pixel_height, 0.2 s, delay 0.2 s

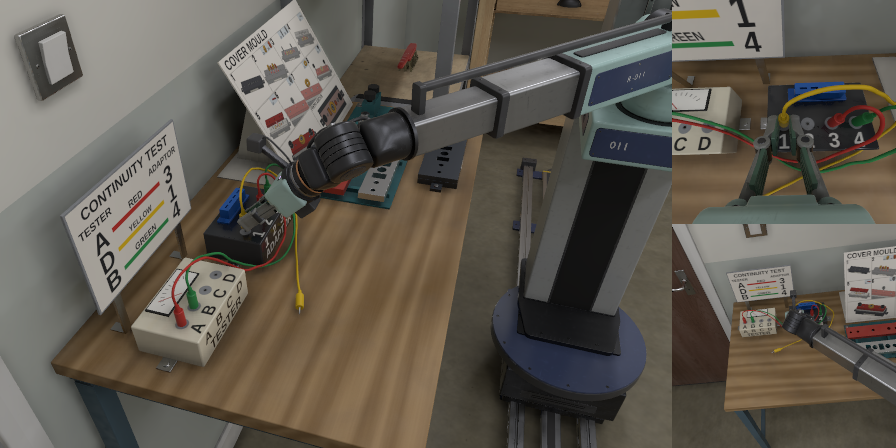R -150 573 756, -70 69 21, 28 -1 96, 12. Base. Camera 661, 0 61 79, 100 1 0

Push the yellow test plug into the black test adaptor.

R251228064500500499488 B500500500
